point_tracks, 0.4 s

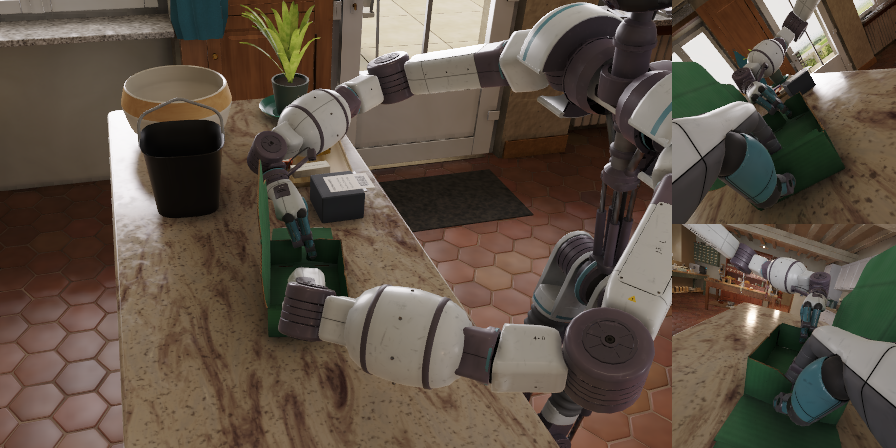R -60 58 1556, 34 91 24, 6 24 -97, 0, tips 23 49 152, 25 66 155, 9 56 79. L -55 180 1346, -8 61 79, 10 79 -60, 1, tips 22 -44 151, 24 -76 153, 9 -55 84. Base. Camera 938, 3 -84 -55
0: (289.5, 199.8, 1.527)
1: (308.3, 247.7, 1.566)
2: (308.5, 250.2, 1.547)
3: (0.023, 0.049, 0.152)
4: (0.025, 0.066, 0.155)
5: (0.009, 0.056, 0.079)
10: (310.0, 282.4, 1.252)
11: (307.1, 320.4, 1.340)
12: (306.2, 311.0, 1.353)
13: (0.022, -0.044, 0.151)
14: (0.024, -0.076, 0.153)
15: (0.009, -0.055, 0.084)
base: (0.000, 0.000, 0.000)

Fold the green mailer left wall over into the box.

0: (289.4, 201.1, 1.530)
1: (308.6, 248.8, 1.567)
2: (308.7, 251.2, 1.548)
3: (0.025, 0.075, 0.141)
4: (0.031, 0.037, 0.141)
10: (309.9, 283.0, 1.251)
11: (307.2, 320.7, 1.340)
12: (306.3, 311.6, 1.352)
13: (0.023, -0.060, 0.146)
14: (0.026, -0.060, 0.148)
15: (0.009, -0.055, 0.083)
